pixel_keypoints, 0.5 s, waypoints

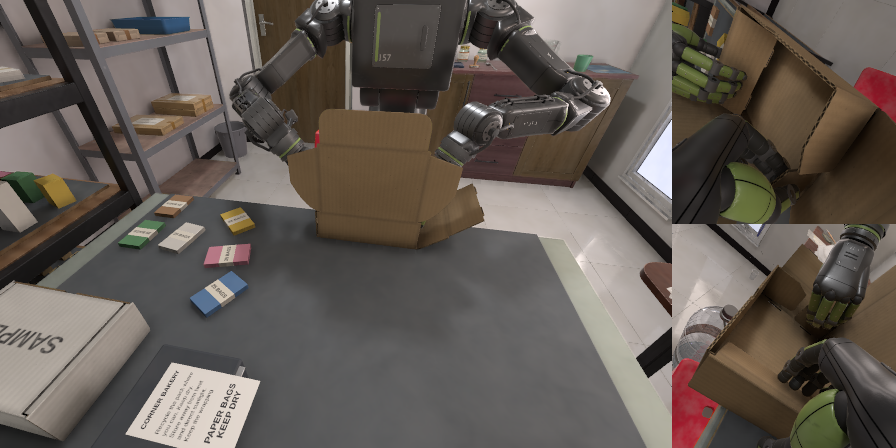R -21 -50 688, 8 81 58, 97 6 -22, 56, tips 15 11 124, 21 82 126, 4 83 125, -13 83 122, -28 85 109. L 174 -5 647, 3 97 23, 96 4 -29, 0, tips 15 -39 124, 18 -52 124, 5 -50 125, -12 -49 121, -27 -48 109. Base. Camera 437, -1 -79 -61

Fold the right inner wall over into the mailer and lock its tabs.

R494404527476472508500480523t500519500i500501500m500501500r500496500l500478500 L581414502584499503574498503t505473487i502513494m500505499r501501499l500500500
